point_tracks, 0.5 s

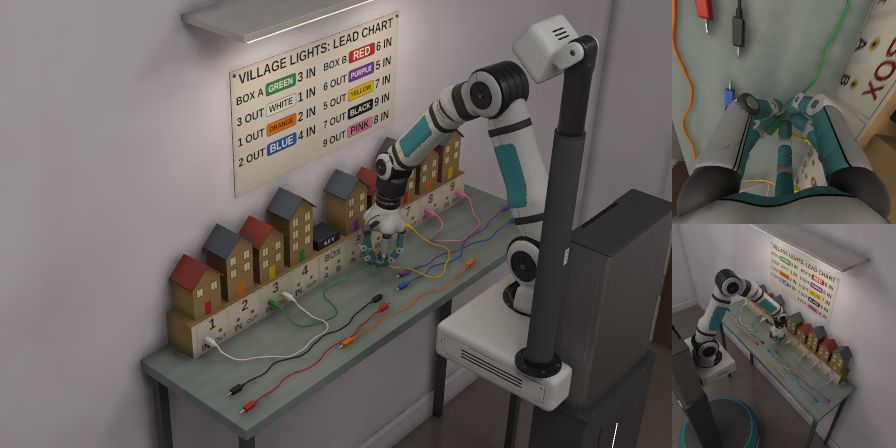R 102 85 2473, -14 88 45, -12 -47 88, 17, tips 0 -16 146, 16 -5 146, 9 13 146, -9 15 147, -17 -7 147. Base. Camera 2229, 1 -86 -50
0: (384.4, 214.4, 2.418)
1: (377.7, 261.5, 2.456)
2: (375.4, 254.0, 2.489)
3: (0.000, -0.016, 0.146)
4: (0.016, -0.005, 0.146)
5: (0.009, 0.013, 0.146)
6: (-0.009, 0.015, 0.147)
7: (-0.017, -0.007, 0.147)
base: (0.000, 0.000, 0.000)

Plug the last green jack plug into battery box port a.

0: (375.2, 212.0, 2.385)
1: (372.6, 258.5, 2.431)
2: (366.6, 254.5, 2.446)
4: (0.016, -0.005, 0.147)
5: (0.010, 0.013, 0.147)
6: (-0.010, 0.004, 0.143)
7: (-0.009, 0.003, 0.142)
